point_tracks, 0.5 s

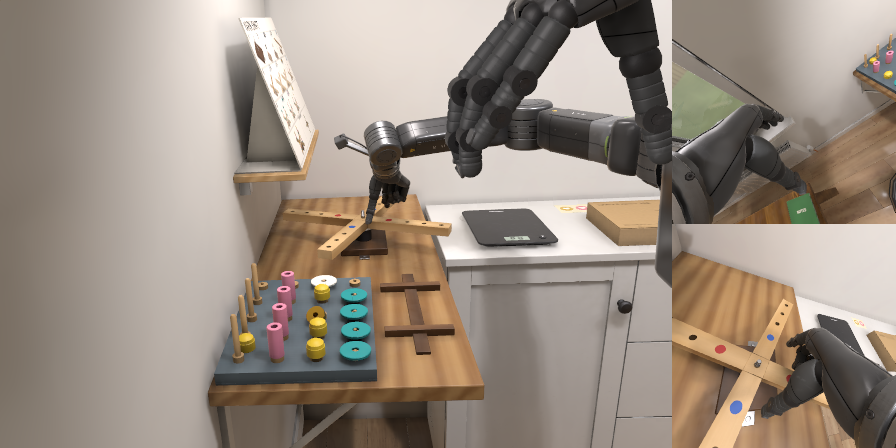R 101 -30 1337, -14 89 43, 44 -33 84, 72, tips 15 -12 123, 16 106 124, 6 44 76, -10 40 66, -22 39 59. L 141 -47 352, 5 94 34, 100 -2 -10, 96, tips 15 12 123, 21 -106 124, 4 -106 125, -13 -107 122, -28 -104 102. Base. Camera 526, -5 -94 -34
0: (386.8, 162.4, 1.286)
1: (370.3, 216.4, 1.298)
2: (384.9, 204.3, 1.375)
3: (0.015, -0.012, 0.123)
4: (0.016, 0.106, 0.124)
5: (0.006, 0.044, 0.076)
6: (-0.010, 0.040, 0.066)
7: (-0.022, 0.039, 0.059)
10: (579.9, -68.3, 0.311)
11: (659.4, 143.8, 0.346)
12: (466.3, 149.9, 0.357)
13: (0.015, 0.012, 0.123)
14: (0.021, -0.106, 0.124)
15: (0.004, -0.106, 0.125)
16: (-0.013, -0.107, 0.122)
17: (-0.028, -0.104, 0.102)
base: (0.000, 0.000, 0.000)

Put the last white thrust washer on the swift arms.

0: (380.5, 159.3, 1.254)
1: (366.3, 213.6, 1.272)
2: (375.3, 204.1, 1.333)
3: (0.015, 0.005, 0.122)
4: (0.015, 0.092, 0.125)
5: (0.006, 0.044, 0.075)
6: (-0.010, 0.040, 0.065)
7: (-0.021, 0.039, 0.059)
10: (579.8, -68.5, 0.311)
11: (659.2, 143.5, 0.346)
12: (466.3, 149.6, 0.357)
